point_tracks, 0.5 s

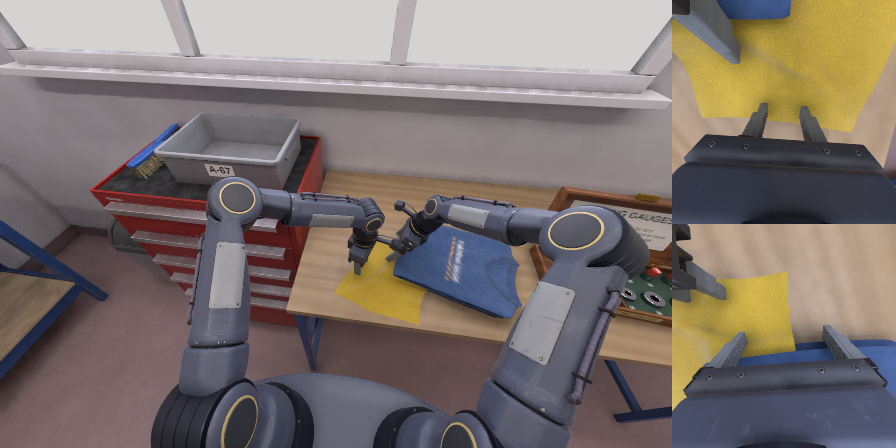R 199 71 824, -36 49 79, 44 -66 61, 110. L 80 129 782, 0 68 73, -47 65 -60, 46. Base. Head 8 47. Camera 1479, 0 -68 -73
0: (416.8, 227.1, 0.729)
1: (388.2, 258.6, 0.784)
2: (399.8, 231.0, 0.863)
10: (363.3, 239.8, 0.694)
11: (356.0, 271.6, 0.762)
12: (364.3, 256.1, 0.802)
base: (0.000, 0.000, 0.000)
head: (0.140, 0.819)

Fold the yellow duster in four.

0: (416.8, 227.1, 0.729)
1: (388.3, 258.6, 0.784)
2: (399.9, 231.0, 0.863)
10: (363.3, 241.8, 0.699)
11: (358.4, 268.4, 0.779)
12: (362.0, 261.7, 0.796)
